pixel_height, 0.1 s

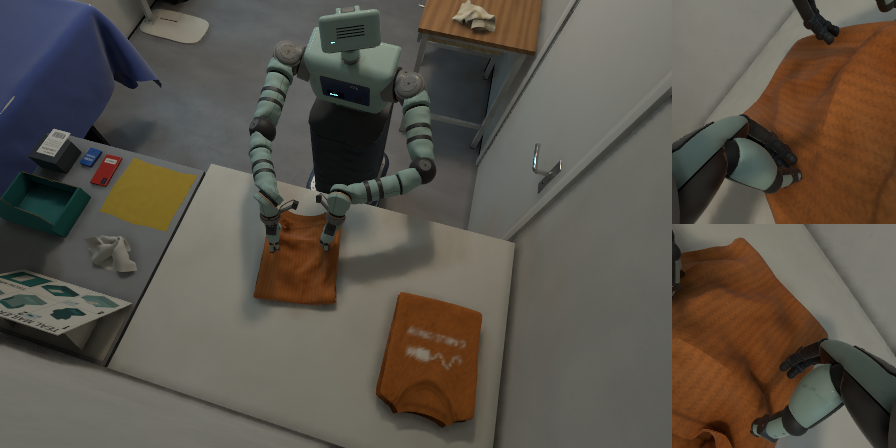R -190 1248 522, 4 97 25, -11 26 -96, 60, tips 13 3 104, 18 76 106, 4 76 105. L -22 1283 517, 0 100 0, 34 0 94, 4, tips 13 -31 104, 17 -48 106, 4 -48 105. Base. Camera 1315, 1 91 42, 100 -1 0

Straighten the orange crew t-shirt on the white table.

R277239061502500501501t500500500i500500500m500500500 L326243025500498500499t500500500i500500500m500501500 B500500500
